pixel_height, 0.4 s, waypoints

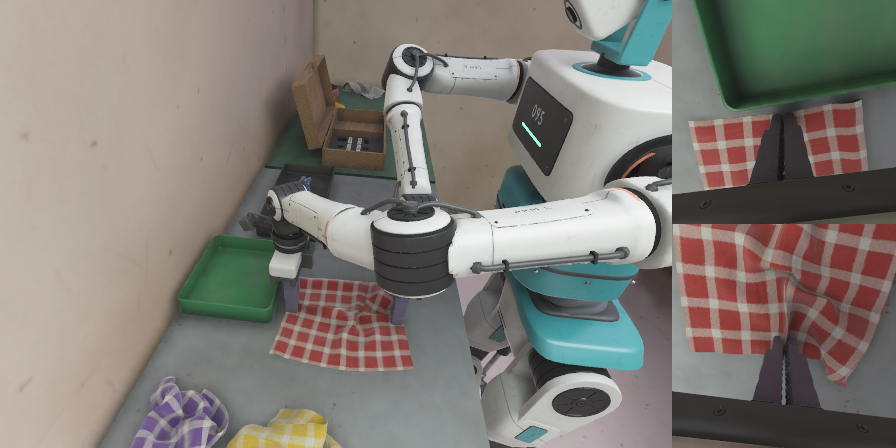R 153 610 526, 0 100 0, 6 0 100, 5. L -66 610 550, 0 100 0, 14 0 99, 3. Base. Camera 624, 2 58 81, 100 -4 0

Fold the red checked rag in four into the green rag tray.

R397314017500500500495 L292302017500500500497 B500500500
